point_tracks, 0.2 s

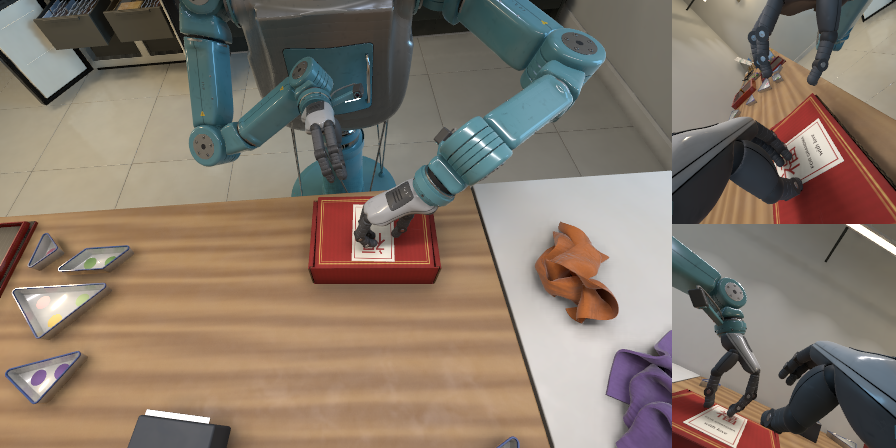R 6 -91 602, 31 95 9, -18 15 -97, 50, tips 15 14 125, 21 80 125, 4 80 125. L 86 18 614, 5 54 84, 98 -18 5, 28, tips 15 -26 124, 21 -68 125, 4 -69 125. Base. Camera 633, -7 -53 -84
0: (316.8, 104.1, 0.591)
1: (341.5, 171.1, 0.636)
2: (334.7, 171.1, 0.568)
3: (0.015, 0.014, 0.125)
4: (0.021, 0.080, 0.125)
5: (0.004, 0.080, 0.125)
10: (388.3, 191.6, 0.514)
11: (396.2, 230.7, 0.616)
12: (370.1, 235.6, 0.613)
13: (0.015, -0.026, 0.124)
14: (0.021, -0.068, 0.125)
15: (0.004, -0.069, 0.125)
base: (0.000, 0.000, 0.000)

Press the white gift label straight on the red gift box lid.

0: (290.2, 93.5, 0.546)
1: (317.5, 164.1, 0.607)
2: (313.5, 167.7, 0.537)
4: (0.021, 0.079, 0.125)
5: (0.004, 0.081, 0.125)
10: (383.7, 195.8, 0.511)
11: (390.5, 233.0, 0.615)
12: (368.3, 241.0, 0.609)
13: (0.016, -0.030, 0.123)
14: (0.021, -0.066, 0.125)
15: (0.004, -0.067, 0.125)
